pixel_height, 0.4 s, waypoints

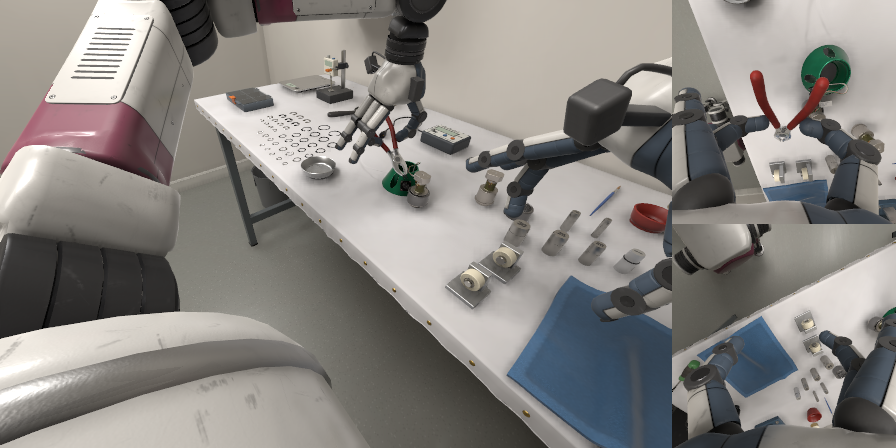R 194 175 172, -14 98 10, -27 -14 95, 89, tips 0 -58 145, 23 102 129, 0 49 147, -23 102 129. L 102 243 510, -2 100 8, 91 -1 41, 31, tips 0 26 129, 23 -93 137, 0 -23 131, -23 -87 140. Camera 386, 0 66 75, 100 0 0

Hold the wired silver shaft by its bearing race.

R554231204507531513479t500513500i500500500m500491500r500500500 L399129167512521501485t500498499i500499500m500504498r500500500
